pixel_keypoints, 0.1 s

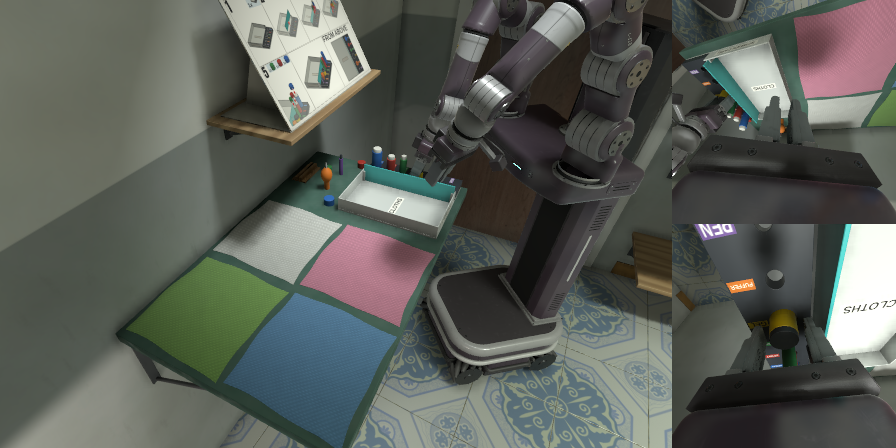R 247 -161 1211, -24 67 71, -43 58 -69, 54. L 224 -106 891, -21 52 83, -80 40 -45, 15. Base. Camera 704, -1 -77 -64

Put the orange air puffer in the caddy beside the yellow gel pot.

R597366490584407491577424491
